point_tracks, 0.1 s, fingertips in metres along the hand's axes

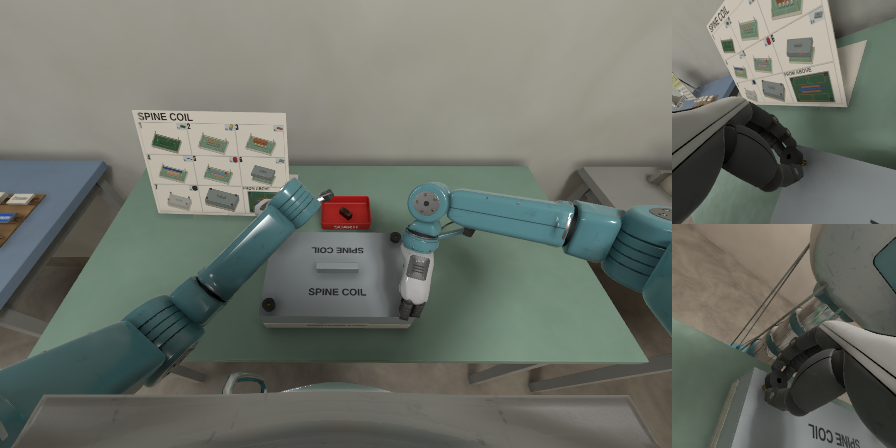R 150 161 563, 0 60 80, -28 77 -57, 20, tips 15 29 124, 25 64 125, 7 64 125. L -144 19 668, 0 60 80, 78 50 -37, 19, tips 15 -29 124, 24 -64 126, 7 -64 125. Base. Head 0 53. Camera 668, 0 -60 -80
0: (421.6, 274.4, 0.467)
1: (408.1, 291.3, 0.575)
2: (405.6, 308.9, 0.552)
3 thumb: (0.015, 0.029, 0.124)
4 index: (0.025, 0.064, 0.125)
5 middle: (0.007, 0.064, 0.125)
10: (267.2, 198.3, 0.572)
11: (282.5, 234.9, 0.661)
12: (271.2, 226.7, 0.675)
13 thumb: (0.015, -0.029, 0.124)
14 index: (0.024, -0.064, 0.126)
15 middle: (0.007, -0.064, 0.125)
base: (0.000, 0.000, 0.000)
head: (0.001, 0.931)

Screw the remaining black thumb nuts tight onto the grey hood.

0: (420.9, 275.7, 0.471)
1: (407.2, 295.3, 0.575)
2: (405.6, 306.4, 0.560)
3 thumb: (0.016, 0.042, 0.120)
4 index: (0.023, 0.058, 0.123)
5 middle: (0.006, 0.057, 0.123)
10: (267.6, 199.5, 0.575)
11: (280.6, 234.3, 0.667)
12: (273.6, 229.1, 0.676)
13 thumb: (0.017, -0.043, 0.120)
14 index: (0.023, -0.055, 0.124)
15 middle: (0.006, -0.058, 0.123)
